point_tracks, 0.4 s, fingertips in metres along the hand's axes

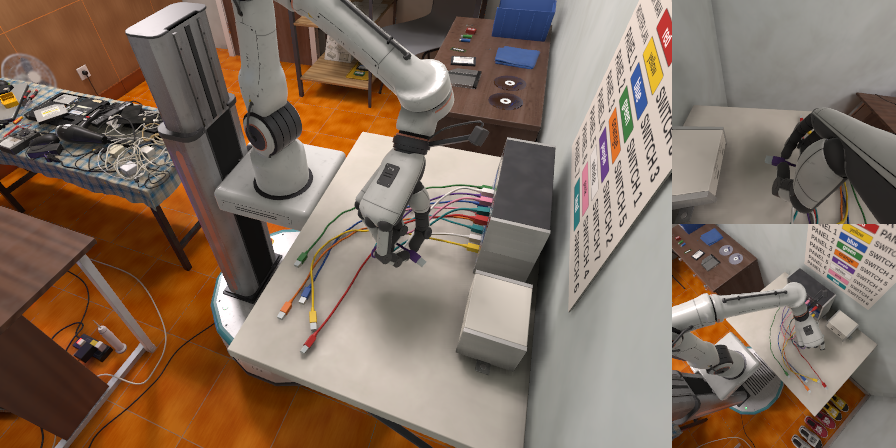R 139 57 745, 31 77 56, -76 55 -34, 0, tips 25 53 154, 27 82 157, 9 64 89, -14 60 80, -31 59 73. Base. Camera 698, -5 -68 -73
0: (394.2, 202.8, 0.678)
1: (412.4, 250.4, 0.749)
2: (405.0, 256.6, 0.742)
3 thumb: (0.025, 0.053, 0.154)
4 index: (0.027, 0.082, 0.157)
5 middle: (0.009, 0.064, 0.089)
6 ring: (-0.014, 0.060, 0.080)
7 little: (-0.031, 0.059, 0.073)
base: (0.000, 0.000, 0.000)

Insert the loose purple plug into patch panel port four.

0: (394.0, 155.6, 0.698)
1: (405.6, 203.7, 0.780)
2: (399.3, 209.7, 0.772)
3 thumb: (0.026, 0.064, 0.149)
4 index: (0.029, 0.069, 0.149)
6 ring: (-0.014, 0.061, 0.080)
7 little: (-0.030, 0.059, 0.073)
